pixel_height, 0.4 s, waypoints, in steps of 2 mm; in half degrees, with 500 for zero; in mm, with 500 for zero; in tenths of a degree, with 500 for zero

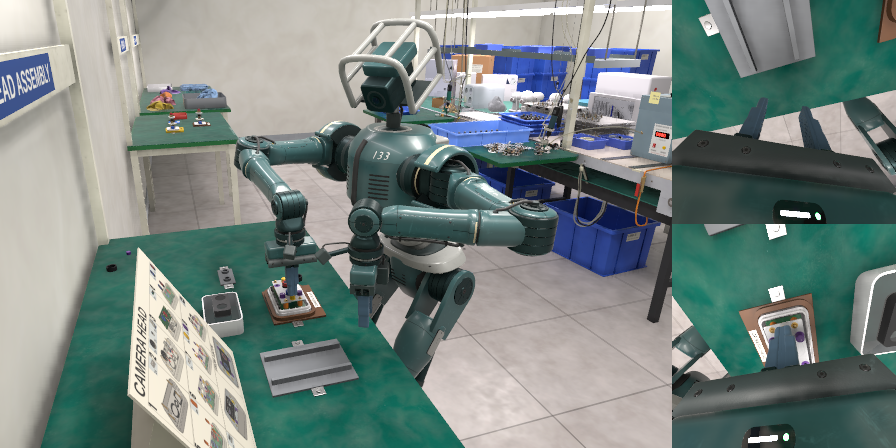R -104 564 1044, 0 100 0, -95 0 -30, 0. L 58 538 891, 1 100 -1, 18 0 98, 45. Base. Camera 1434, 0 36 93, 100 0 0

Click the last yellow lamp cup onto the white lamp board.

R291292431 L364313448
